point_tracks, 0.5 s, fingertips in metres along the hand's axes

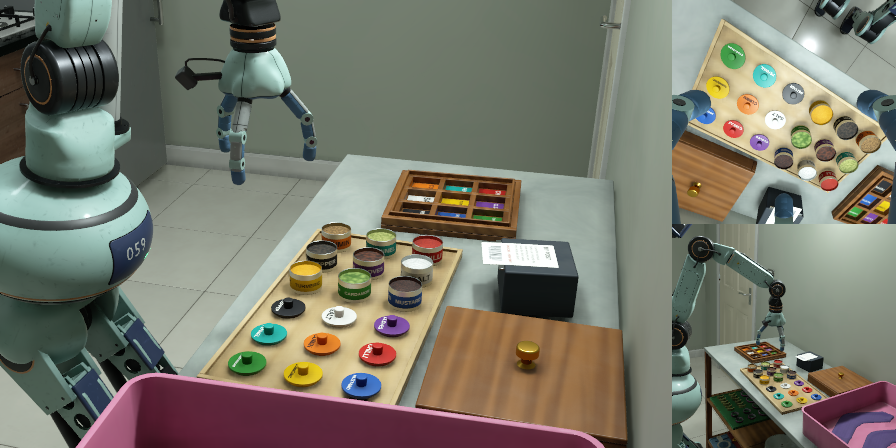R -107 -94 1164, 0 91 42, 27 -41 87, 125, tips 0 -71 147, 61 35 147, -61 35 147. Base. Camera 1484, 0 -91 -42
0: (253.5, 68.4, 1.113)
1: (237.2, 173.3, 1.100)
2: (274.6, 137.6, 1.227)
3 thumb: (0.000, -0.071, 0.147)
4 index: (0.061, 0.035, 0.147)
5 middle: (-0.061, 0.035, 0.147)
base: (0.000, 0.000, 0.000)

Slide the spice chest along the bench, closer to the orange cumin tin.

0: (289.4, 68.9, 1.204)
1: (277.0, 161.4, 1.208)
2: (304.9, 136.7, 1.303)
3 thumb: (0.000, -0.058, 0.147)
4 index: (0.043, 0.025, 0.147)
5 middle: (-0.043, 0.025, 0.147)
